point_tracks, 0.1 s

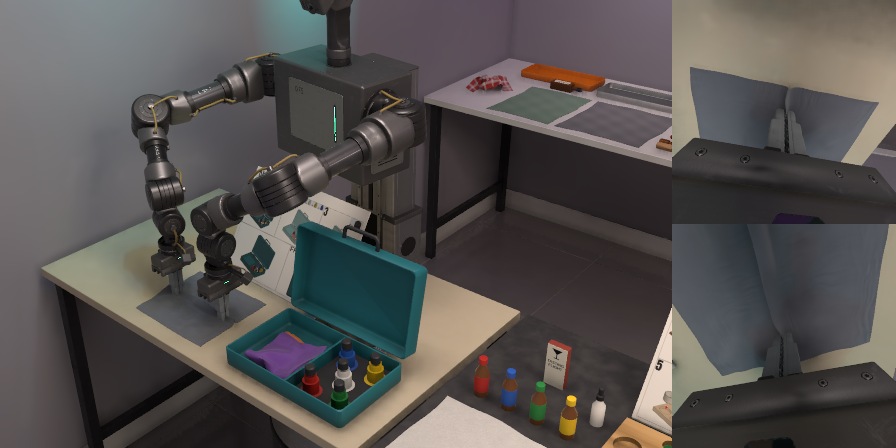R -426 176 2267, 2 88 47, -67 36 -65, 2. L -288 231 2157, 2 88 47, -67 36 -65, 2. Base. Camera 1230, -2 -88 -47
0: (171.5, 249.6, 2.211)
1: (179.5, 286.7, 2.274)
2: (173.0, 290.1, 2.260)
10: (218.3, 273.4, 2.100)
11: (218.8, 315.3, 2.150)
12: (225.4, 311.5, 2.164)
base: (0.000, 0.000, 0.000)

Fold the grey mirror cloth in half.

0: (171.2, 243.6, 2.204)
1: (179.0, 281.2, 2.267)
2: (173.1, 284.2, 2.254)
10: (218.1, 267.4, 2.093)
11: (218.2, 309.9, 2.141)
12: (225.8, 305.6, 2.158)
